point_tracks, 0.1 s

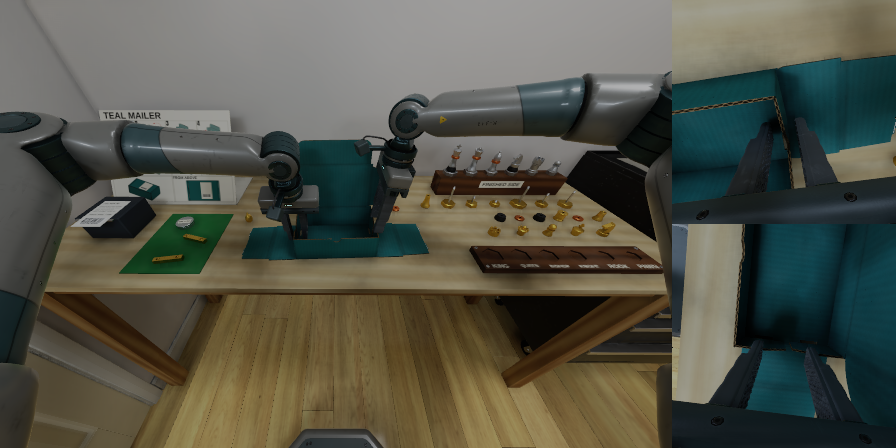R 108 -9 592, -13 75 65, -1 -66 76, 51. L -105 28 621, -1 59 81, -100 2 -3, 28. Base. Head 0 40. Camera 452, 0 -76 -65
0: (388.9, 179.8, 0.514)
1: (378.1, 228.5, 0.566)
2: (374.1, 211.2, 0.619)
10: (290.5, 205.0, 0.524)
11: (288.3, 233.4, 0.621)
12: (305.7, 233.0, 0.622)
base: (0.000, 0.000, 0.000)
head: (-0.001, 0.701)

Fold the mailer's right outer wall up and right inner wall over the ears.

0: (388.3, 183.1, 0.520)
1: (377.7, 230.8, 0.573)
2: (374.0, 213.6, 0.625)
10: (290.6, 205.1, 0.526)
11: (293.4, 233.3, 0.622)
12: (300.7, 233.1, 0.623)
head: (-0.002, 0.700)
